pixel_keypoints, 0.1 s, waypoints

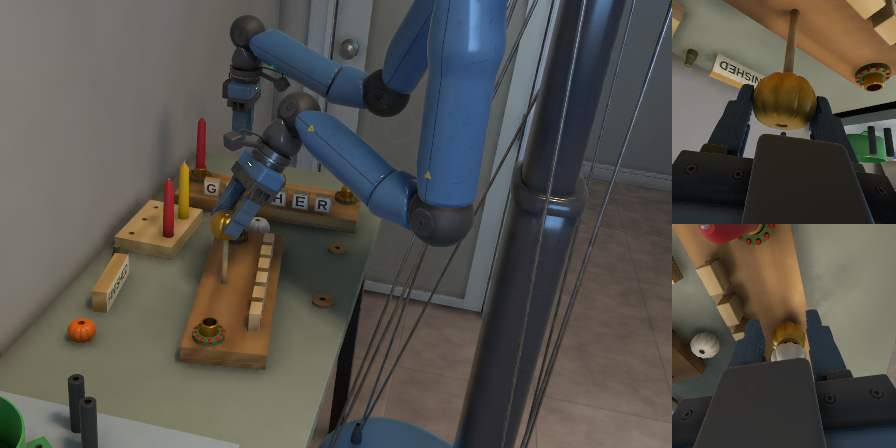R -207 -201 1762, -11 88 46, 19 -43 88, 41. L -189 -5 1375, -57 81 16, 43 46 -78, 56. Base. Camera 803, 11 -88 -46

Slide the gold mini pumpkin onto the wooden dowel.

R409286500402370500410357500 L428431509396529511384501507 B500500500
